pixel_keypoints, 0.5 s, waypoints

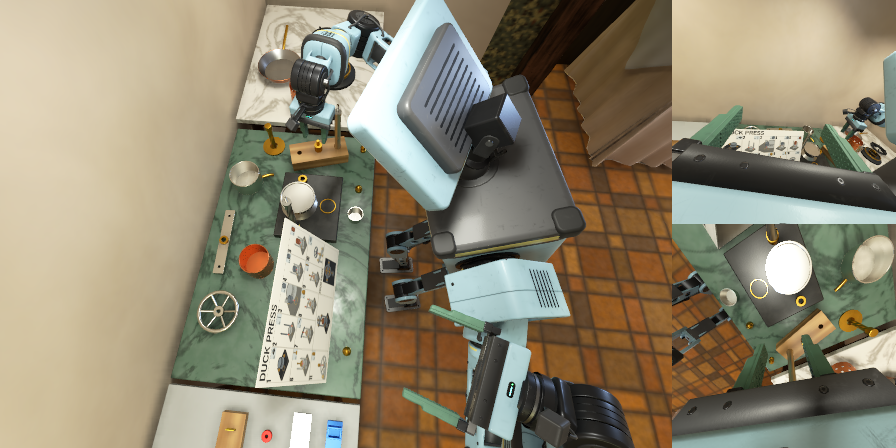R -62 -259 897, 0 37 93, -94 -32 12, 49. L 127 183 435, -90 -32 29, 39 -88 27, 110. Base. Camera 1801, 0 -37 -93

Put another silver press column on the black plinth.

R494276549507319552483328535 L677748500601624500573759500 B500500500
